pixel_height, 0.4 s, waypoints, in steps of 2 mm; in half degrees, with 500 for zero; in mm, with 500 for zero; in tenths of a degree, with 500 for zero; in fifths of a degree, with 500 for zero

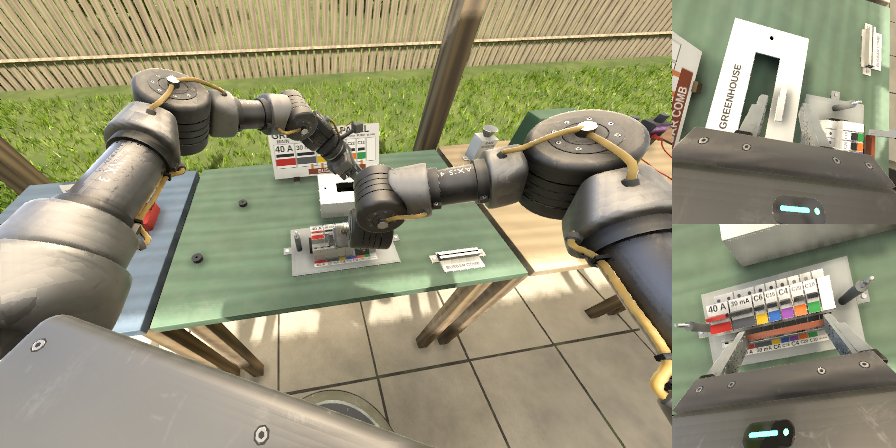R 44 513 396, -8 84 54, 99 -1 15, 103. L 80 468 590, 64 77 7, 11 0 -99, 45. Base. Head 16 49. Camera 1454, 0 75 66, 100 0 0

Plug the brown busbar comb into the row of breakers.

R351241464500500500490 L362178493 B500500500 E499500
